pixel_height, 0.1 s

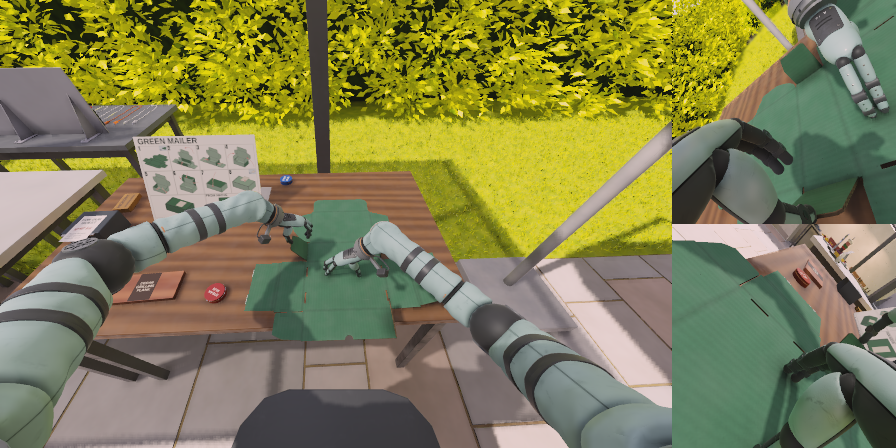R 21 608 369, -4 100 2, -100 -4 7, 81, tips 13 -11 103, 18 89 104, 3 89 106. L -115 544 457, 4 100 3, -88 5 -46, 41, tips 12 -11 104, 18 -65 105, 3 -65 105. Base. Head 0 42. Camera 621, 0 72 69, 100 0 0

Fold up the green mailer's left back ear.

R342274000499500497500t500505501i500500500m500504500 L297236081500497500497t508493500i500497500m500498500 B500500500 E499500
